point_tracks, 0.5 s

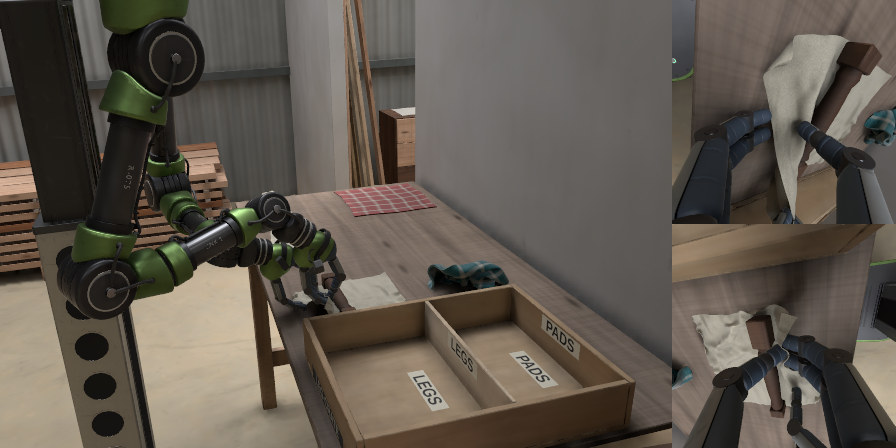R -19 153 1317, 22 88 43, -95 30 -13, 0, tips 0 -6 145, 12 5 146, -12 5 147. L -68 169 1431, 55 75 38, 71 -65 26, 28, tips 0 23 145, 12 -22 147, -12 -22 147. Base. Camera 685, -4 -94 -35
0: (312.6, 246.4, 1.266)
1: (330.4, 293.6, 1.318)
2: (321.5, 296.5, 1.316)
3: (0.000, -0.006, 0.145)
4: (0.012, 0.005, 0.146)
5: (-0.012, 0.005, 0.147)
10: (275.2, 258.6, 1.385)
11: (313.1, 289.1, 1.437)
12: (298.1, 303.3, 1.424)
13: (0.000, 0.023, 0.145)
14: (0.012, -0.022, 0.147)
15: (-0.012, -0.022, 0.147)
base: (0.000, 0.000, 0.000)

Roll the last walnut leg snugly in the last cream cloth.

0: (315.2, 244.6, 1.266)
1: (331.7, 291.9, 1.319)
2: (322.8, 294.7, 1.316)
3: (0.000, 0.008, 0.138)
4: (0.012, -0.005, 0.141)
5: (-0.012, -0.007, 0.141)
10: (279.2, 259.8, 1.377)
11: (317.2, 290.5, 1.428)
12: (302.2, 304.7, 1.416)
13: (0.000, 0.023, 0.146)
